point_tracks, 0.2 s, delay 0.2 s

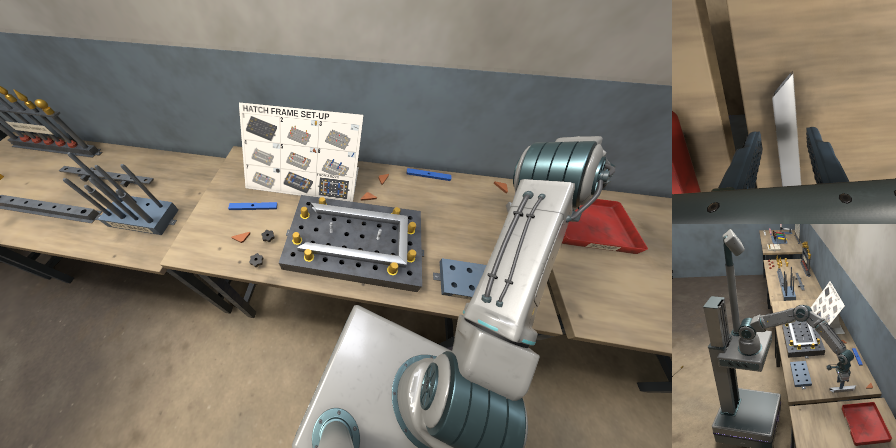R 626 -8 800, -1 56 83, -99 -14 9, 41. Base. Head 26 56. Camera 725, 0 -56 -83
0: (556.7, 196.5, 0.700)
1: (539.0, 221.9, 0.797)
2: (518.9, 219.3, 0.802)
base: (0.000, 0.000, 0.000)
head: (0.461, 0.976)

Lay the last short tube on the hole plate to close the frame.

0: (550.5, 197.9, 0.721)
1: (534.1, 222.5, 0.818)
2: (514.5, 219.9, 0.823)
